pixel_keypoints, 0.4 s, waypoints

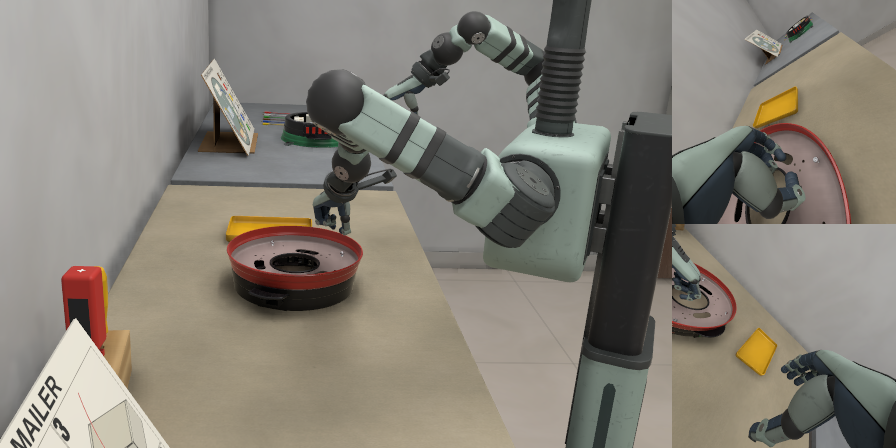R 135 -221 1661, -5 94 33, -99 -10 13, 70, tips 12 -2 104, 17 81 106, 3 81 105, -11 81 102. L 3 17 1473, 12 90 42, 57 29 -77, 9, tips 14 -24 90, 15 -55 91, 5 -36 62, -9 -34 56. Base. Camera 611, 5 -94 -33

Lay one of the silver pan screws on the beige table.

R563273500t500500500i500501500m500500500r500500500 L500457526511540525503533526t500500500i500500500m500500500r500499500 B500500500
